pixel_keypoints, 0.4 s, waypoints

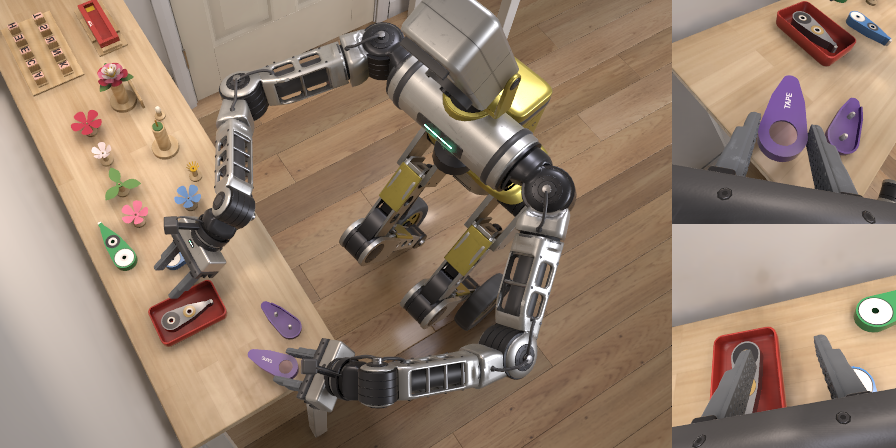R -317 104 1285, -65 64 41, -52 -77 38, 56. L -87 257 1216, -73 1 68, 38 -82 42, 44. Base. Camera 1272, 1 -45 -89

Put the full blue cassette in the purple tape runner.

R372469536346551533329507532 L500726500457691498445732502 B500500500
